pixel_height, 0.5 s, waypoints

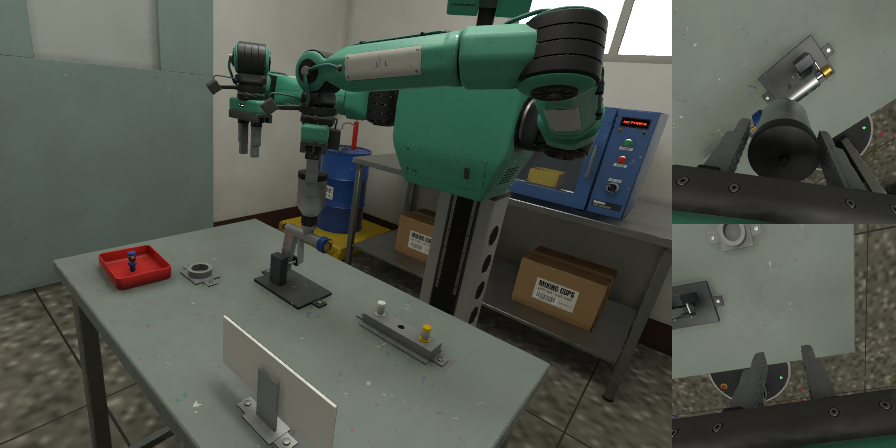R -197 177 971, 0 100 -1, -73 0 68, 36. L -26 194 749, 1 100 0, 3 0 100, 69. Base. Camera 436, 3 34 94, 99 -10 0

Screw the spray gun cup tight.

R248150259 L311185243500378499500 B500500500
